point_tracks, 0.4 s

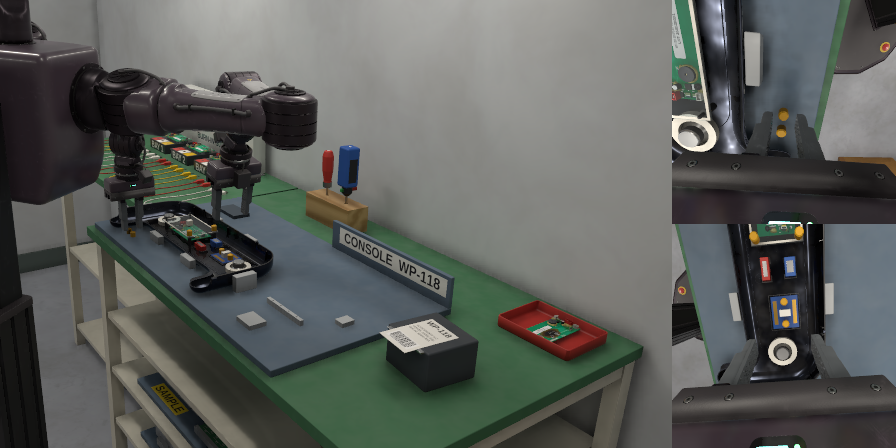R -235 -29 1571, -15 87 46, 80 -17 58, 62. L -505 0 1740, -4 94 34, -80 17 -58, 26. Base. Camera 664, 4 -94 -34
0: (234.1, 161.0, 1.515)
1: (213.4, 213.1, 1.547)
2: (245.7, 207.2, 1.595)
10: (128.1, 176.4, 1.699)
11: (122.0, 224.7, 1.726)
12: (139.8, 221.4, 1.753)
base: (0.000, 0.000, 0.000)

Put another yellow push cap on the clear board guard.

0: (234.0, 161.0, 1.515)
1: (213.3, 213.1, 1.547)
2: (245.6, 207.1, 1.595)
10: (128.4, 178.9, 1.701)
11: (122.2, 227.1, 1.729)
12: (140.1, 223.8, 1.756)
